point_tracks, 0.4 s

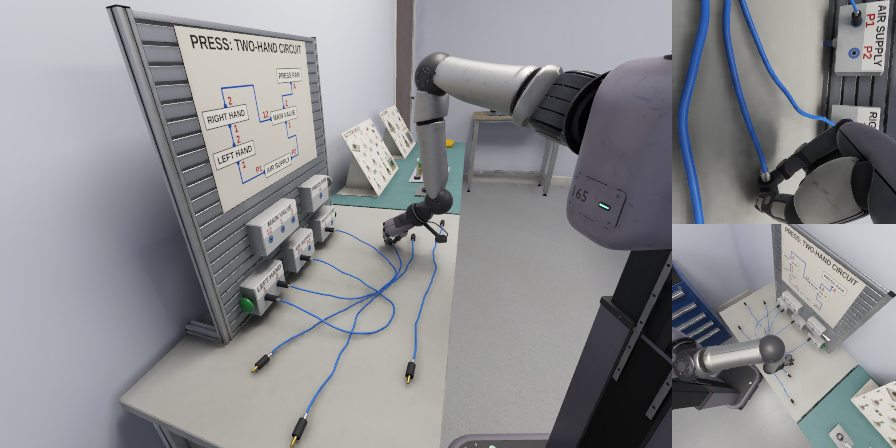R 168 52 918, -1 50 87, -99 12 -8, 1, tips 12 29 104, 14 49 106, 6 37 54, -8 34 49. Base. Camera 479, -8 -89 -44
0: (397.9, 220.0, 0.814)
1: (393.9, 239.7, 0.919)
2: (387.1, 240.6, 0.917)
3: (0.012, 0.029, 0.104)
4: (0.014, 0.049, 0.106)
5: (0.006, 0.037, 0.054)
6: (-0.008, 0.034, 0.049)
base: (0.000, 0.000, 0.000)

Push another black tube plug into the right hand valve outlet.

0: (391.6, 203.9, 0.817)
1: (380.6, 226.5, 0.920)
2: (375.0, 228.3, 0.912)
3: (0.015, 0.041, 0.100)
4: (0.016, 0.036, 0.101)
5: (0.006, 0.038, 0.053)
6: (-0.008, 0.035, 0.048)
